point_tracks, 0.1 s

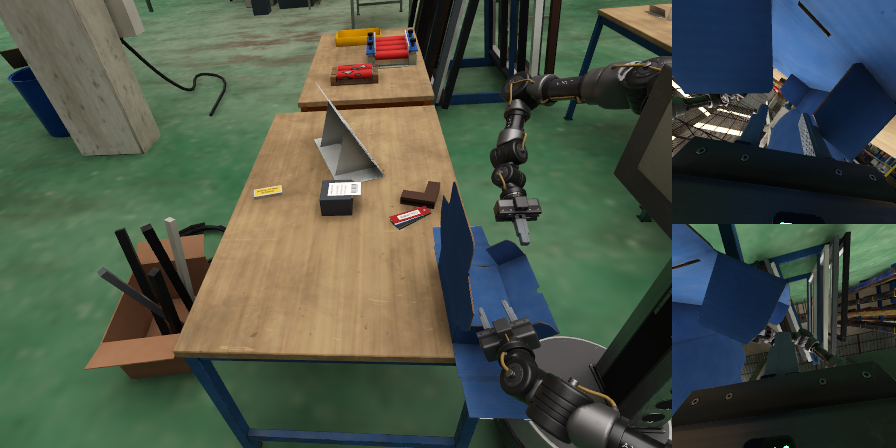R 506 44 1017, -3 86 -51, 99 -3 -10, 0. L 371 202 889, 7 -45 89, -88 38 27, 44. Base. Camera 1633, -9 -75 -65
0: (513.9, 202.2, 1.079)
1: (519.7, 239.4, 1.018)
2: (527.5, 239.2, 1.016)
10: (510.6, 347.2, 0.782)
11: (479.6, 313.5, 0.897)
12: (506.8, 304.6, 0.880)
base: (0.000, 0.000, 0.000)

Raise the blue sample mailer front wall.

0: (512.5, 209.8, 1.105)
1: (519.4, 244.2, 1.034)
2: (527.1, 244.0, 1.032)
10: (509.7, 348.1, 0.785)
11: (479.1, 314.4, 0.900)
12: (506.3, 305.5, 0.882)
